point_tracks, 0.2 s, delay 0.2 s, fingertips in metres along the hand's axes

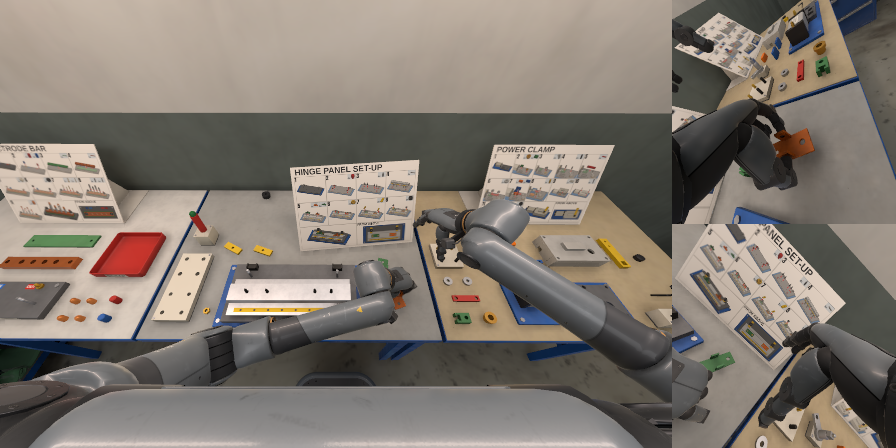R 264 42 632, 1 62 79, -26 -76 60, 96, tips 17 -13 122, 29 106 123, 6 107 125, -18 107 121. L 180 214 687, 0 61 79, -88 38 -29, 18, tips 17 -23 107, 26 -69 109, 6 -44 68, -13 -40 60. Base. Head 0 52. Camera 714, 0 -61 -79
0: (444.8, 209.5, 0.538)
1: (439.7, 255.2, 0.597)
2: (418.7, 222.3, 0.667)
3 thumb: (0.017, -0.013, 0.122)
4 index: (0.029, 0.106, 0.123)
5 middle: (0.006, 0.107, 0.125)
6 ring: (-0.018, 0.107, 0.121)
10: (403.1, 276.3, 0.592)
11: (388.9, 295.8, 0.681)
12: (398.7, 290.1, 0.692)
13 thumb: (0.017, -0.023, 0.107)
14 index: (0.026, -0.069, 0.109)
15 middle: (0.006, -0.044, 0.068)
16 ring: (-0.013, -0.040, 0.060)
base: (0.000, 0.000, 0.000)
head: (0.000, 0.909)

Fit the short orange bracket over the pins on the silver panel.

0: (444.6, 209.6, 0.537)
1: (439.6, 255.3, 0.597)
2: (418.6, 222.3, 0.666)
4 index: (0.029, 0.106, 0.124)
10: (385.8, 262.2, 0.537)
11: (375.6, 285.1, 0.627)
12: (380.4, 279.4, 0.637)
13 thumb: (0.018, -0.029, 0.105)
14 index: (0.026, -0.061, 0.106)
15 middle: (0.006, -0.044, 0.064)
16 ring: (-0.013, -0.041, 0.057)
